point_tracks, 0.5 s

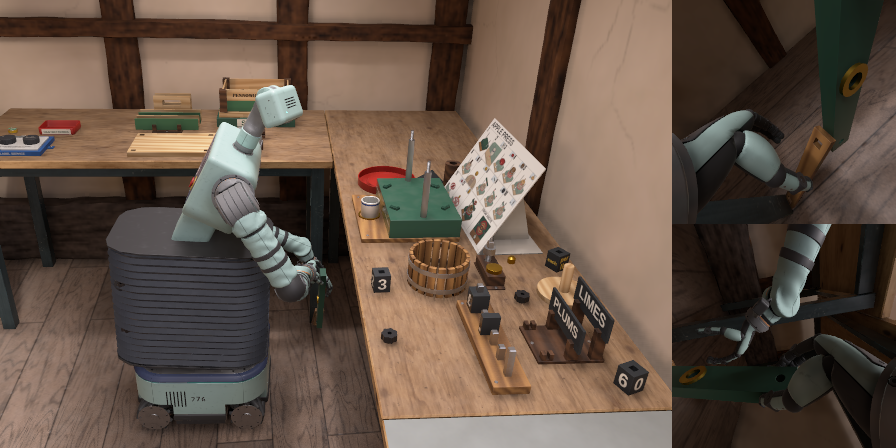R -56 192 2366, 52 47 71, -10 -80 60, 35, tips 14 10 105, 19 56 105, 3 59 105. L -73 278 2552, -20 94 29, -98 -17 -12, 63, tips 13 -2 105, 11 -77 105, 2 -77 105. Base. Camera 1689, 3 -88 -47
0: (302.0, 260.8, 2.281)
1: (320.6, 280.9, 2.350)
2: (319.3, 268.4, 2.383)
3: (0.014, 0.010, 0.105)
4: (0.019, 0.056, 0.105)
5: (0.003, 0.059, 0.105)
10: (322.4, 264.9, 2.517)
11: (306.6, 290.8, 2.547)
12: (326.9, 294.0, 2.557)
13: (0.013, -0.002, 0.105)
14: (0.011, -0.077, 0.105)
15: (0.002, -0.077, 0.105)
base: (0.000, 0.000, 0.000)

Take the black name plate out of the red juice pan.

0: (301.7, 257.6, 2.289)
1: (320.1, 275.9, 2.363)
2: (319.2, 266.7, 2.387)
3: (0.018, 0.046, 0.095)
4: (0.017, 0.036, 0.097)
5: (0.003, 0.046, 0.099)
10: (322.4, 264.9, 2.517)
11: (306.6, 290.8, 2.547)
12: (326.9, 293.9, 2.556)
14: (0.010, -0.078, 0.104)
15: (0.003, -0.077, 0.105)
